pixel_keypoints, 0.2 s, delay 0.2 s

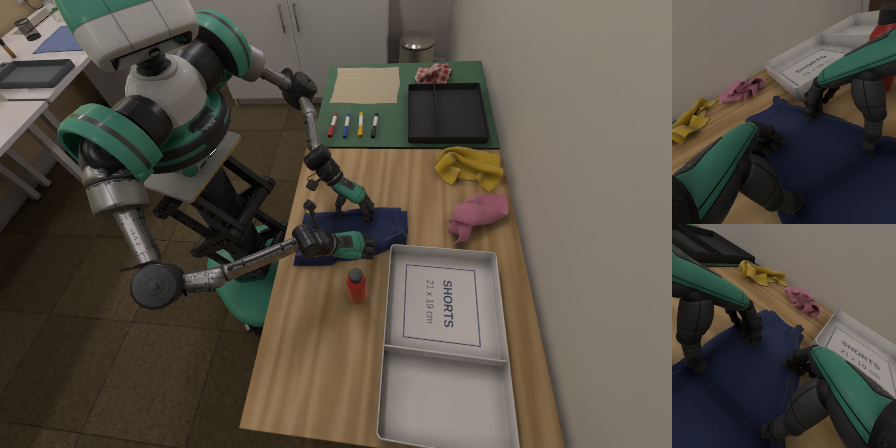R 48 71 991, 10 34 94, 98 -20 -4, 86, tips 15 -4 124, 21 97 126, 4 96 125, -13 97 122, -28 96 107. L 53 -16 1048, 6 76 64, -95 -16 27, 75, tips 15 -3 125, 21 -92 126, 4 -92 125, -13 -89 122, -28 -90 109. Base. Camera 876, -10 -56 -82

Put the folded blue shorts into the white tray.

R513517505499539504531530505t500507501i500497501m500497501r500494500l500497501 L515445503499490504532496502t500502500i500499500m500500500r500499500l500499499 B500500500
